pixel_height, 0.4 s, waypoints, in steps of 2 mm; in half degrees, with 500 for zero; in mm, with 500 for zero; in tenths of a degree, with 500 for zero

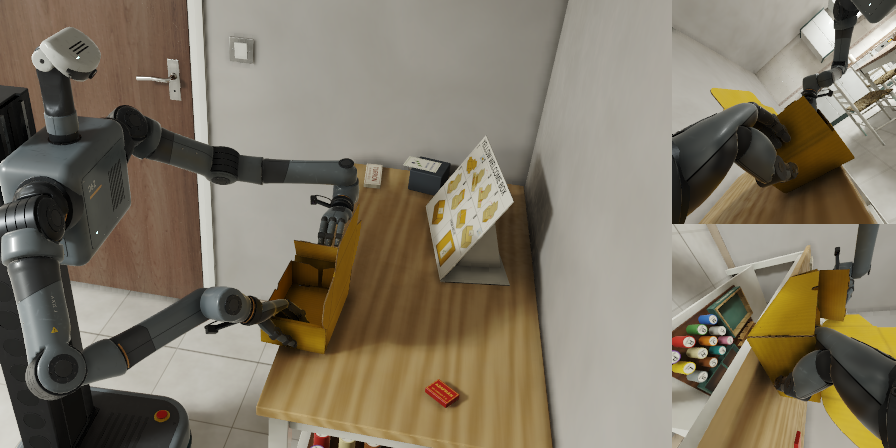R -39 1063 1192, 65 73 -19, 32 -4 95, 6, tips 16 38 123, 25 61 123, 6 62 124, -14 63 121. L 30 1000 1473, -12 73 -67, 13 68 72, 33, tips 17 -22 123, 26 -71 124, 6 -72 125, -15 -71 121. Base. Camera 1870, 3 53 85, 100 -6 0

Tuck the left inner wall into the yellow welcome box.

R293340400499500499494t503508497i500501500m500499500r500499500 L321261433507496488501t500500500i500500501m500500500r500500500 B500500500
